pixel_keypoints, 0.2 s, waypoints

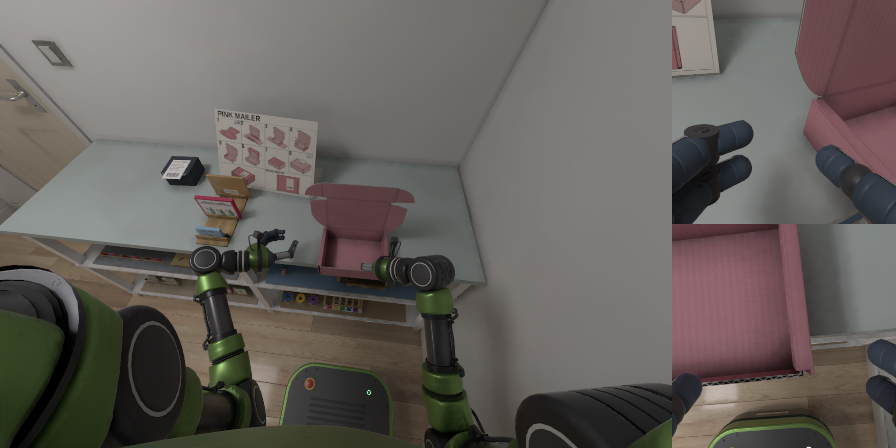R 145 138 754, 5 18 98, 99 9 -7, 98, tips 0 -58 145, 12 57 147, -12 57 147. L -154 50 781, 54 -37 75, 82 43 -38, 37, tips 0 28 145, 12 -27 147, -12 -26 147. Base. Head 7 54. Camera 1586, 0 -58 -81

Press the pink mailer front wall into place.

R532593502510575506551584502t500500500i500501500m500501500 L415547510448521512437512504t500500500i500501500m500500500 B500500500 E499500
